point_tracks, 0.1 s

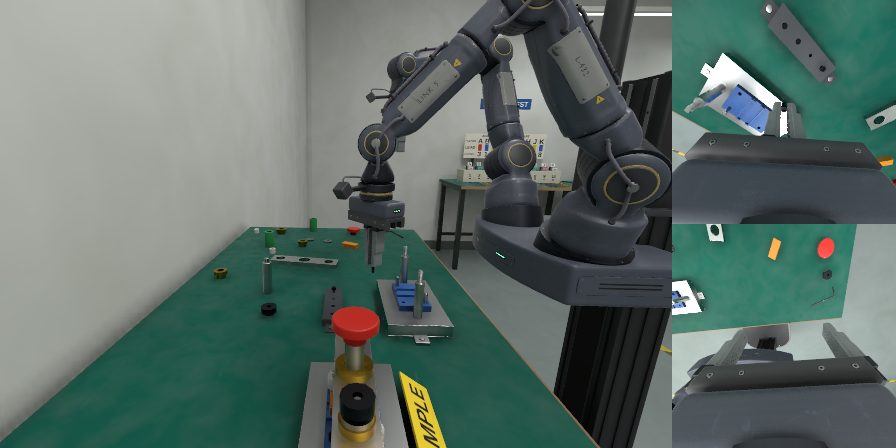R 187 -230 967, -1 97 23, 4 -23 97, 110. L 74 70 639, -1 97 23, -59 -19 78, 8. Base. Camera 314, 1 -97 -23
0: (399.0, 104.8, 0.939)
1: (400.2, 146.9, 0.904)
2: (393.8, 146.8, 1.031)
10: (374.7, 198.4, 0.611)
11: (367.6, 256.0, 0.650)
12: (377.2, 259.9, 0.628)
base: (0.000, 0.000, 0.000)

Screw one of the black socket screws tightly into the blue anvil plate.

0: (399.1, 104.8, 0.939)
1: (400.2, 146.8, 0.904)
2: (393.8, 146.7, 1.031)
10: (385.0, 195.0, 0.612)
11: (378.2, 253.5, 0.647)
12: (386.5, 255.8, 0.633)
